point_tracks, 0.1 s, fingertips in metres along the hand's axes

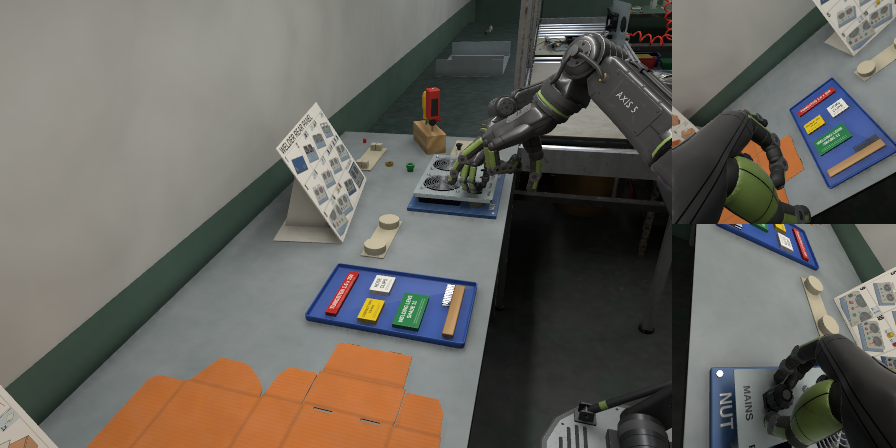R 397 -105 1458, 9 88 46, -81 33 -48, 32, tips 15 23 124, 23 70 125, 6 71 125, -10 40 66, -21 39 60. L 279 -69 858, 8 88 47, 93 10 -34, 61, tips 14 -6 125, 19 -31 88, 4 -132 119, -9 -33 68, -19 -34 62. Base. Camera 690, -7 -88 -47
0: (478.3, 144.8, 1.402)
1: (482.8, 182.7, 1.471)
2: (470.1, 188.3, 1.446)
3 thumb: (0.015, 0.023, 0.124)
4 index: (0.023, 0.070, 0.125)
5 middle: (0.006, 0.071, 0.125)
6 ring: (-0.010, 0.040, 0.066)
7 little: (-0.021, 0.039, 0.060)
10: (509.8, 110.0, 0.801)
11: (530.1, 183.1, 0.844)
12: (479.0, 179.6, 0.872)
13 thumb: (0.014, -0.006, 0.125)
14 index: (0.019, -0.031, 0.088)
15 middle: (0.004, -0.132, 0.119)
16 ring: (-0.009, -0.033, 0.068)
17 little: (-0.019, -0.034, 0.062)
base: (0.000, 0.000, 0.000)

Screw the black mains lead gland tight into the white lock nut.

0: (478.5, 144.5, 1.401)
1: (479.6, 181.8, 1.476)
2: (473.1, 188.8, 1.439)
5 middle: (0.006, 0.070, 0.125)
6 ring: (-0.010, 0.040, 0.065)
10: (509.9, 109.5, 0.801)
11: (530.4, 182.6, 0.844)
12: (479.1, 179.1, 0.872)
13 thumb: (0.014, -0.005, 0.125)
16 ring: (-0.010, -0.033, 0.067)
17 little: (-0.018, -0.034, 0.062)
